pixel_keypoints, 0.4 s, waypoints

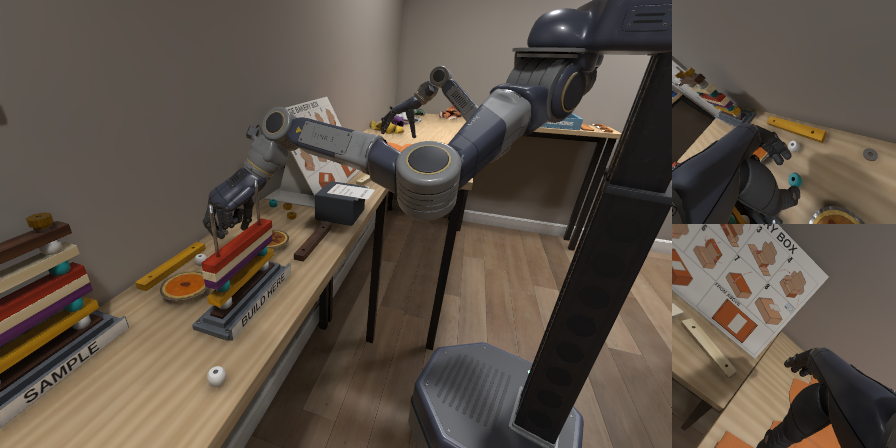R 239 -347 1311, -7 88 47, -96 -19 20, 96, tips 15 -12 123, 21 106 124, 4 106 125, -13 107 122, -28 104 102. L -221 8 732, -9 83 55, 84 -23 49, 36, tips 15 -21 124, 23 -72 126, 7 -72 126, -10 -40 66, -22 -39 59. Base. Camera 412, 2 -90 -44

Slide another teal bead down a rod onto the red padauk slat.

R566314500t500500500i500500500m500500500r500500500 L393445483410514493382527480t500501500i500500500m500500500r500500500l500500500 B500500500
